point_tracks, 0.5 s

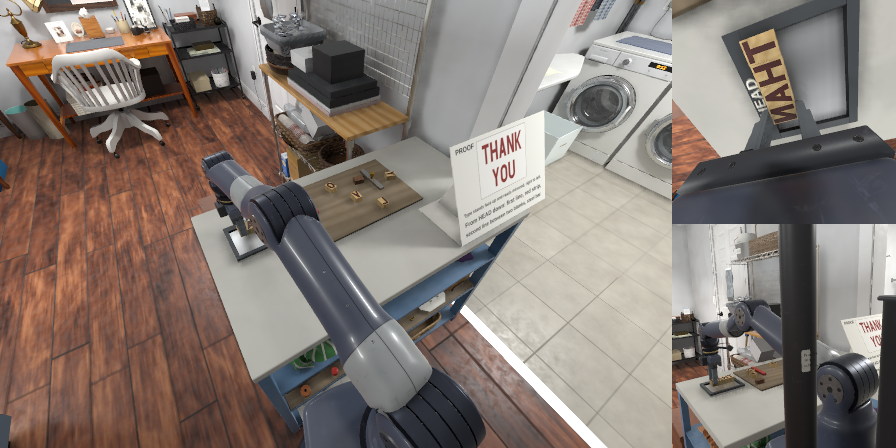R -291 9 883, 0 68 74, 53 63 -57, 35. Base. Head -12 47. Camera 687, 0 -68 -73
0: (229.8, 197.0, 0.794)
1: (237.2, 220.5, 0.899)
2: (243.3, 231.8, 0.867)
base: (0.000, 0.000, 0.000)
head: (-0.208, 0.820)

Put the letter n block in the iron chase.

0: (229.8, 196.9, 0.795)
1: (236.5, 218.9, 0.903)
2: (244.2, 233.2, 0.863)
head: (-0.206, 0.821)
